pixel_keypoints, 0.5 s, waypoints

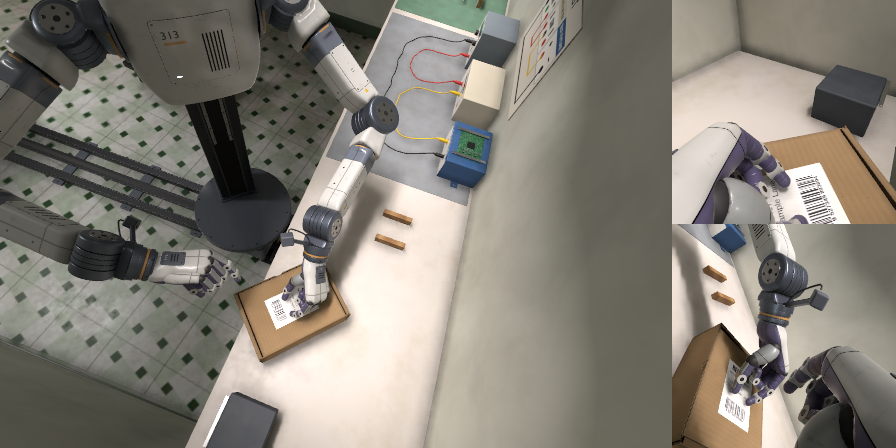R -249 128 708, 34 65 68, 91 -40 -8, 48, tips 15 4 124, 15 89 125, 7 44 74, -10 40 66, -21 39 60. L -112 196 814, -62 58 53, -47 -81 35, 16, tips 15 -25 124, 15 -68 125, 6 -43 75, -10 -40 66, -22 -39 60. Base. Camera 1720, 10 -43 -90

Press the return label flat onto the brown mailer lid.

R345539500369598500395581501t500500500i500499500m500499500r500500500l500500499 L470593494438615497445640494t500500500i500498501m500500499r500500500l500500500 B500500500
